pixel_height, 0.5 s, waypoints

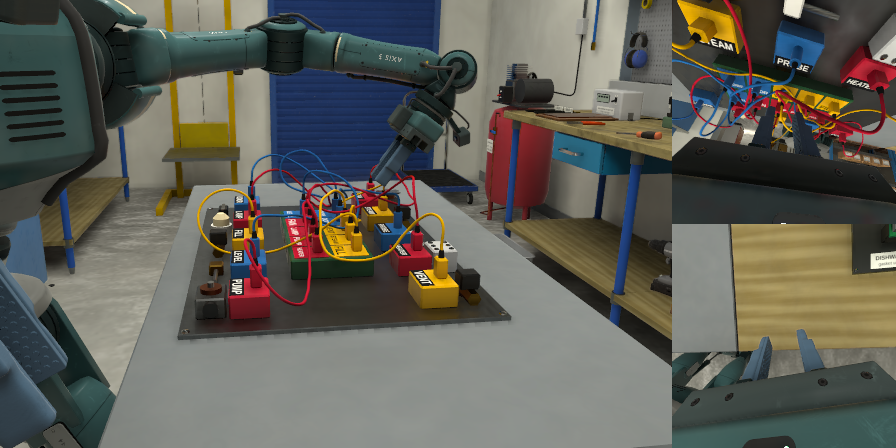R -130 133 228, 40 91 13, 30 0 -95, 36. L 77 203 1012, -58 81 -6, 15 4 -99, 25. Base. Camera 336, 0 27 96, 100 0 0

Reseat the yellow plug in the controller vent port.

R023379202 L390160156500500500511
